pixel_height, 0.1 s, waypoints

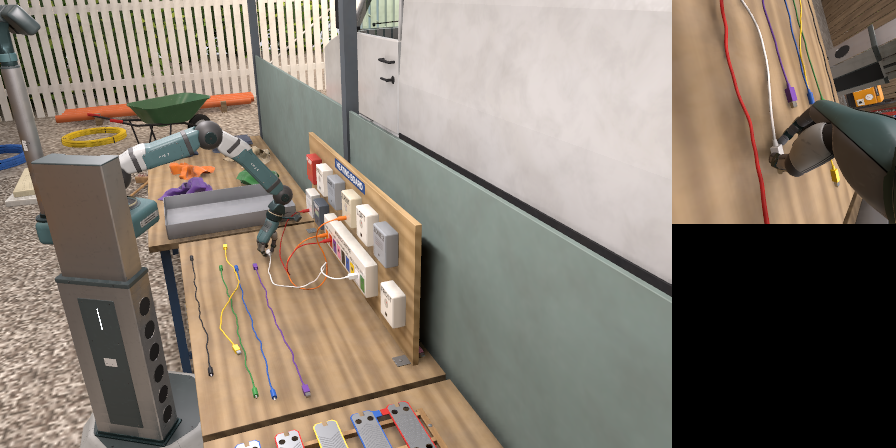R -300 945 1908, -2 95 32, -68 22 -70, 7, tips 16 32 123, 16 64 124, 7 44 72. Base. Camera 964, -2 40 92, 100 4 0

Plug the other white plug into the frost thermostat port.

R268251018501499500493t501509497i502490497m500500498 B500500501
